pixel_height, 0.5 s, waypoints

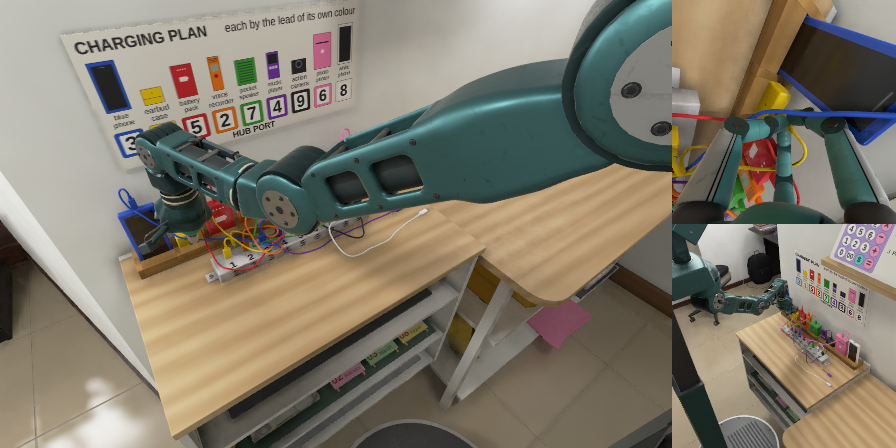R -316 512 565, -35 79 51, -43 -62 66, 3, tips 0 -3 147, 11 6 152, -11 7 151. Base. Camera 592, 1 67 74, 100 -1 0

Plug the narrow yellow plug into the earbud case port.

R184223080498499500508t500510493i474485480m526484481 B500500500
